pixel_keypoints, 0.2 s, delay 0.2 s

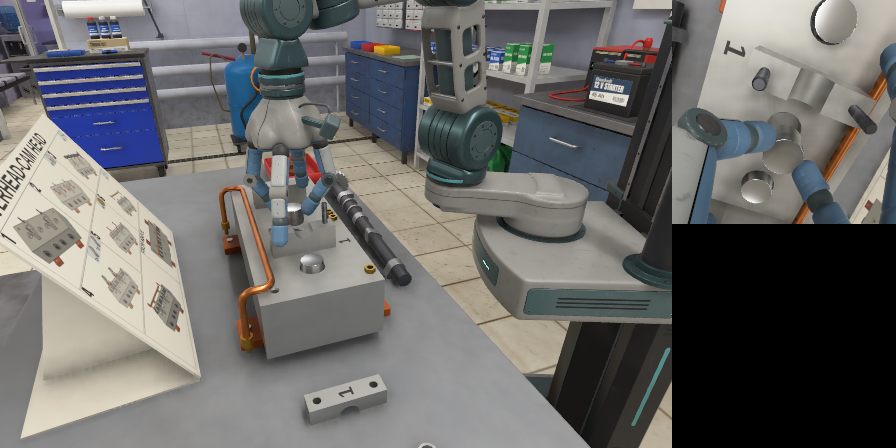R -65 -29 625, 3 89 46, -100 -1 8, 25, tips 0 -21 157, 98 0 155, 0 22 157, -97 0 156. Base. Camera 413, -3 -88 -47

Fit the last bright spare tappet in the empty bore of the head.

R451364511467480511447480509t500512494i500500500m500479489r499500500 B500500500
